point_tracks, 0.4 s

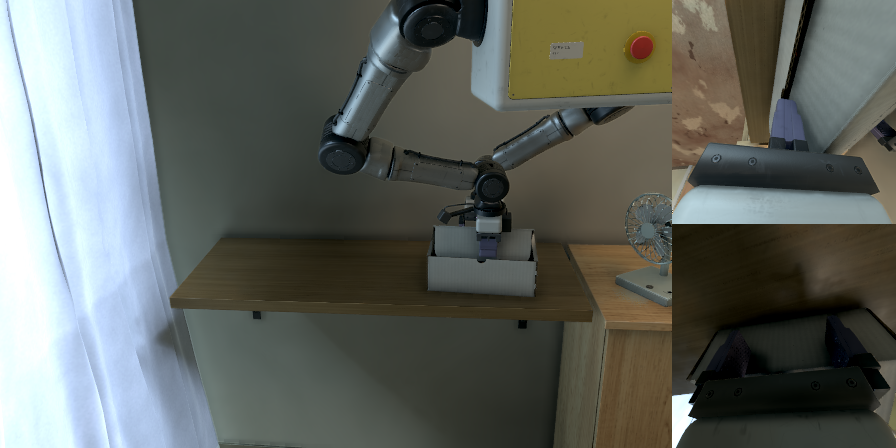R 379 34 1672, 3 96 29, 97 4 -23, 94. L 347 61 1479, 8 89 46, 22 -46 86, 0. Base. Camera 683, -4 -94 -34
0: (483.7, 190.9, 1.637)
1: (459.5, 235.1, 1.685)
2: (504.6, 237.1, 1.659)
10: (488.8, 202.5, 1.424)
11: (487.3, 247.6, 1.488)
12: (487.2, 252.0, 1.470)
base: (0.000, 0.000, 0.000)

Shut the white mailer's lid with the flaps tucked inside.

0: (483.7, 191.0, 1.636)
1: (459.5, 235.3, 1.684)
2: (504.6, 237.3, 1.658)
10: (488.4, 208.4, 1.414)
11: (486.8, 254.6, 1.474)
12: (486.6, 258.9, 1.456)
